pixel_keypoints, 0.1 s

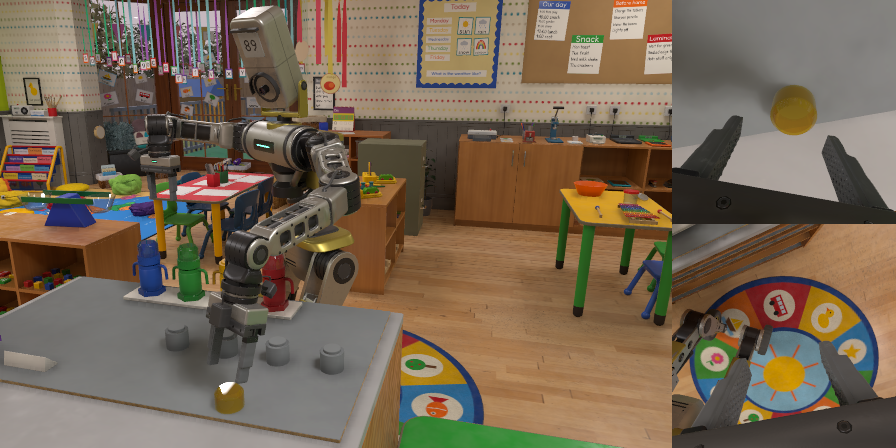R -519 -85 1594, 0 96 27, -92 -11 38, 65. L -190 250 931, -18 98 8, 72 19 -66, 76. Base. Camera 571, 0 -96 -27

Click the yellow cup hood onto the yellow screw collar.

R324397500 L404617494410732492375703488 B500500500
